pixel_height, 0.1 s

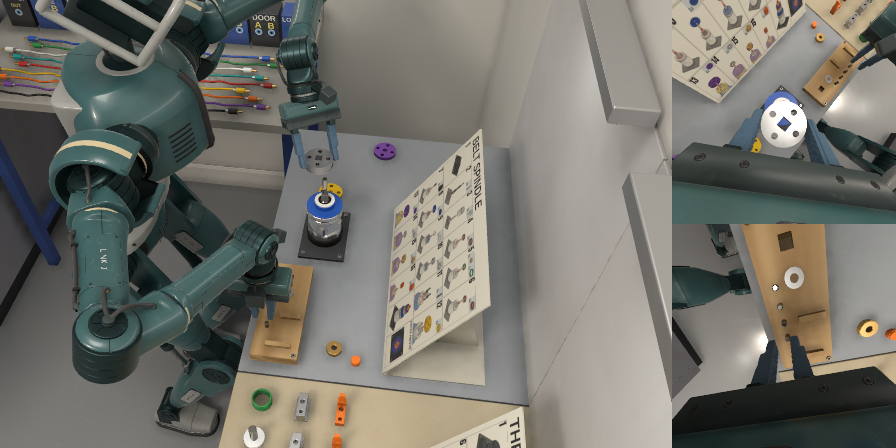R -126 1037 672, -1 100 0, 99 1 -12, 19. L -25 895 946, 19 87 -47, -93 0 -37, 57. Base. Camera 1103, 1 76 65, 100 -1 0

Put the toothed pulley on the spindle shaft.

R262311066 L321163208500500500489 B500500500
